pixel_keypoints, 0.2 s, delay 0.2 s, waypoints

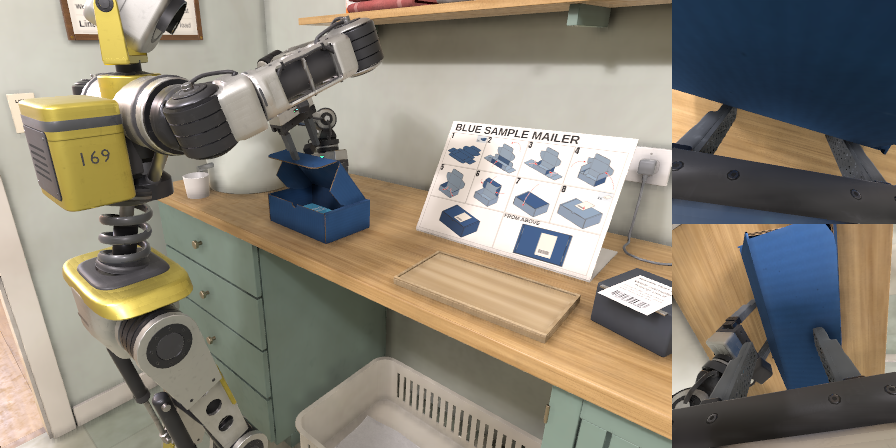R -78 -192 1122, 29 77 57, -66 59 -46, 62. L -9 -88 1286, 11 98 16, -66 -5 75, 96. Base. Camera 1304, -2 -93 -36

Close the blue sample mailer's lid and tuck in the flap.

R454343509479395507460419510 L491390500483453500509453500 B500500500
